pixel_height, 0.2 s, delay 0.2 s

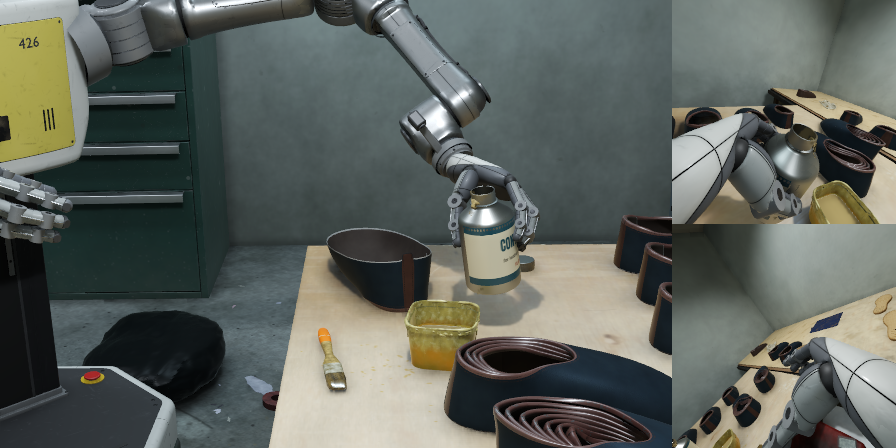R -334 346 1149, 88 35 31, 34 -3 -94, 104, tips 9 -10 133, 25 112 135, 7 113 135, -11 113 131. L 201 503 1425, -15 67 -72, -95 10 29, 70, tips 12 -9 134, 25 -95 135, 7 -96 135, -11 -95 131. Camera 644, -1 32 95, 100 3 0

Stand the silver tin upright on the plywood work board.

R051198298500500500500 L487235128492504511486t503463493i499520499m500513498r500504500
